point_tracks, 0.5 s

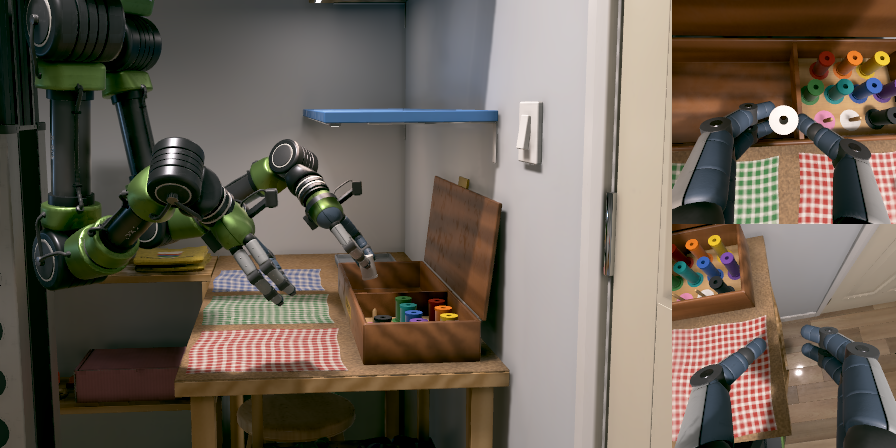R -80 93 1250, 62 78 11, 0 15 -99, 38, tips 0 -29 146, 12 27 146, -12 27 147. L 52 66 1583, 62 78 8, -5 14 -99, 21, tips 0 20 145, 12 -18 147, -12 -18 146. Base. Camera 410, -1 -99 -14
0: (229.7, 222.8, 1.236)
1: (282.4, 281.6, 1.279)
2: (279.8, 290.2, 1.221)
3: (0.000, -0.029, 0.146)
4: (0.012, 0.027, 0.146)
5: (-0.012, 0.027, 0.147)
10: (323.3, 207.9, 1.573)
11: (362.7, 260.1, 1.563)
12: (363.0, 256.2, 1.603)
13: (0.000, 0.020, 0.145)
14: (0.012, -0.018, 0.147)
15: (-0.012, -0.018, 0.146)
base: (0.000, 0.000, 0.000)

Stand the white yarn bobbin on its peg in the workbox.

0: (229.7, 222.9, 1.236)
1: (282.4, 281.6, 1.279)
2: (279.8, 290.2, 1.221)
10: (328.1, 216.1, 1.468)
11: (368.8, 272.5, 1.458)
12: (370.4, 269.7, 1.483)
13: (0.000, 0.010, 0.142)
14: (0.012, -0.010, 0.144)
15: (-0.012, -0.011, 0.144)
